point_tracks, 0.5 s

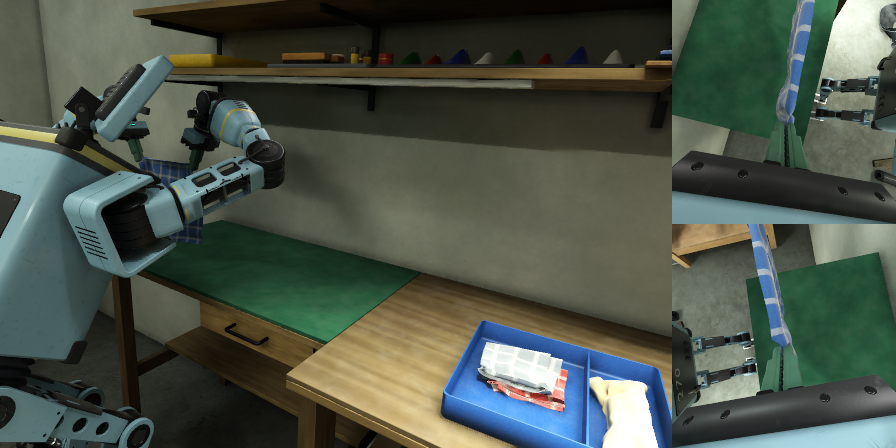R -439 -179 1328, -41 80 44, 50 -21 84, 2. L -658 -222 1442, 31 95 4, -50 20 -84, 2. Base. Camera 513, 5 -96 -27
0: (203.2, 130.2, 1.274)
1: (189.7, 165.3, 1.319)
2: (195.2, 164.6, 1.337)
10: (126.4, 122.4, 1.438)
11: (135.2, 157.0, 1.433)
12: (141.2, 156.5, 1.452)
base: (0.000, 0.000, 0.000)

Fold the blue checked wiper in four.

0: (203.3, 130.2, 1.275)
1: (190.0, 165.3, 1.320)
2: (195.1, 164.6, 1.337)
10: (126.4, 122.5, 1.438)
11: (135.2, 157.1, 1.433)
12: (141.1, 156.6, 1.452)
